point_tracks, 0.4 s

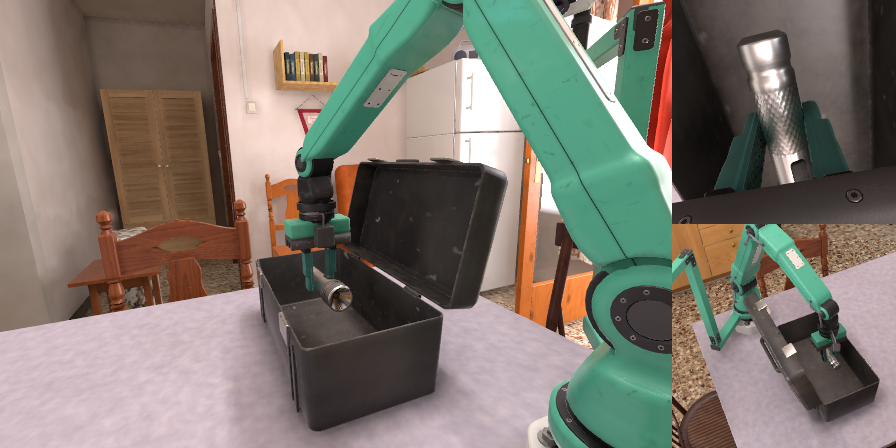R -30 108 630, 4 98 21, 92 -11 36, 29. Camera 1097, -4 -98 -20
0: (316.0, 217.6, 0.605)
1: (306.6, 283.0, 0.621)
2: (331.4, 278.4, 0.639)

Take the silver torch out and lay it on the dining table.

0: (254.7, 190.9, 0.559)
1: (255.0, 261.2, 0.579)
2: (266.7, 259.4, 0.586)
